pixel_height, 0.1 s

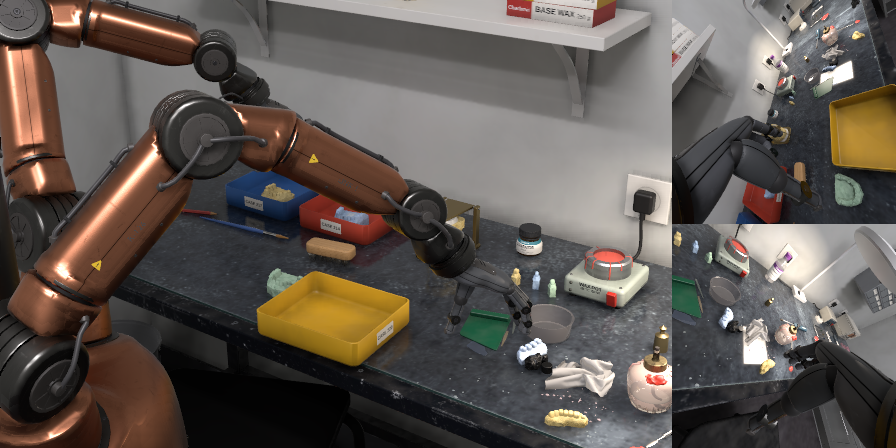R 189 725 1218, 0 100 0, 99 0 14, 81, tips 13 -10 103, 18 89 104, 3 90 105, -11 90 102. L -93 626 1580, 0 100 0, -99 0 -15, 60, tips 13 11 103, 13 -88 104, 5 -37 64, -9 -33 58. Camera 881, -1 42 91, 100 2 0

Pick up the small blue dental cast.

R484323156m500498500 L287163254500500500499t500500500i501499500m500501498r500500498
